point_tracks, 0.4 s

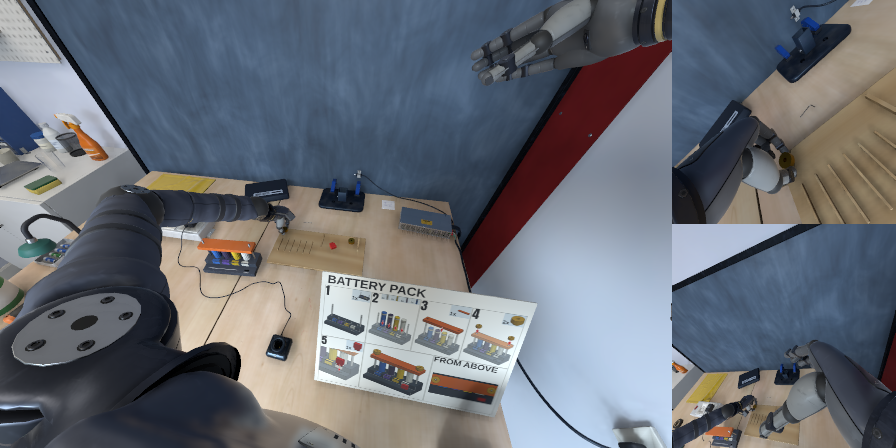R 211 -223 324, -78 23 58, 29 -69 67, 96, tips 15 -12 123, 21 106 124, 4 106 125, -13 107 122, -28 104 102. L -201 19 909, 0 70 72, -26 69 -68, 10, tips 15 -29 124, 15 -63 125, 6 -44 72, -10 -40 64, -21 -39 58. Base. Head 29 46. Camera 686, 0 -70 -72
0: (610.8, -3.7, 0.254)
1: (491.6, 74.9, 0.285)
2: (479.6, 56.0, 0.362)
3: (0.015, -0.012, 0.123)
4: (0.021, 0.106, 0.124)
5: (0.004, 0.106, 0.125)
6: (-0.013, 0.107, 0.122)
7: (-0.028, 0.104, 0.102)
10: (278.6, 204.8, 0.823)
11: (282.4, 230.4, 0.899)
12: (285.5, 225.1, 0.919)
13: (0.015, -0.029, 0.124)
14: (0.015, -0.063, 0.125)
15: (0.006, -0.044, 0.072)
16: (-0.010, -0.040, 0.064)
17: (-0.021, -0.039, 0.058)
base: (0.000, 0.000, 0.000)
head: (0.498, 0.798)

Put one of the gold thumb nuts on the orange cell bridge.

0: (610.5, -3.6, 0.255)
1: (491.5, 75.0, 0.285)
2: (479.5, 56.1, 0.363)
10: (276.3, 201.0, 0.808)
11: (281.0, 226.5, 0.887)
12: (283.0, 222.9, 0.900)
13: (0.016, -0.038, 0.122)
14: (0.016, -0.055, 0.123)
15: (0.006, -0.044, 0.068)
16: (-0.010, -0.040, 0.060)
17: (-0.020, -0.039, 0.055)
